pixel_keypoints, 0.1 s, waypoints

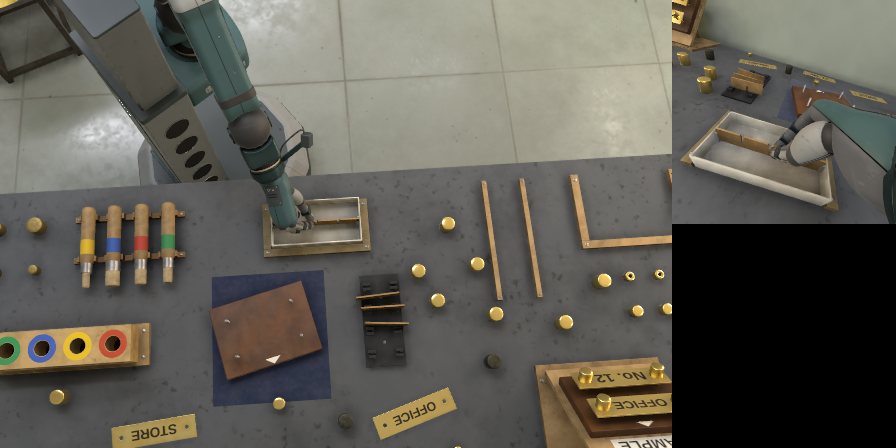R -56 -7 1220, 45 28 85, -7 96 -28, 0, tips 16 41 125, 17 54 126, 6 45 65. Base. Camera 1207, 1 -27 -96

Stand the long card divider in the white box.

R440466501472487501471501501t500498500i500502500m500500500 B500500499
